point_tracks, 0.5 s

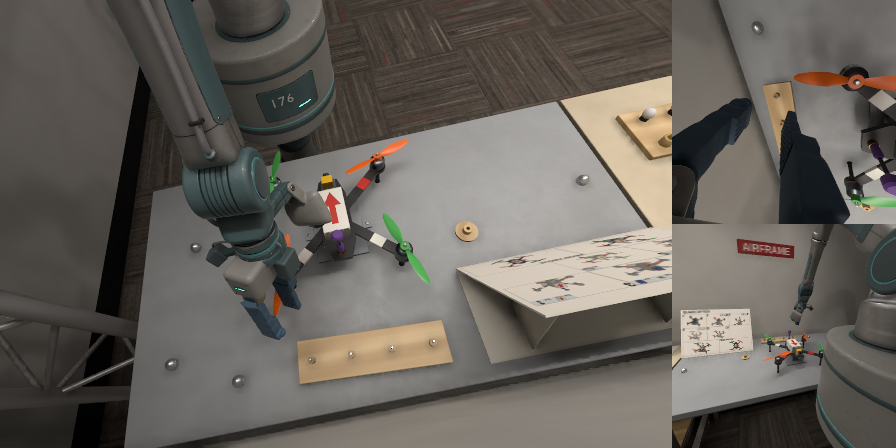R -78 135 524, 18 73 66, 38 -67 63, 41. Base. Camera 684, -12 -45 -89
0: (264.8, 256.3, 0.444)
1: (279.2, 319.2, 0.505)
2: (296.5, 288.9, 0.543)
base: (0.000, 0.000, 0.000)

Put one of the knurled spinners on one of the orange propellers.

0: (200.4, 328.8, 0.439)
1: (233.6, 367.5, 0.520)
2: (235.8, 330.7, 0.555)
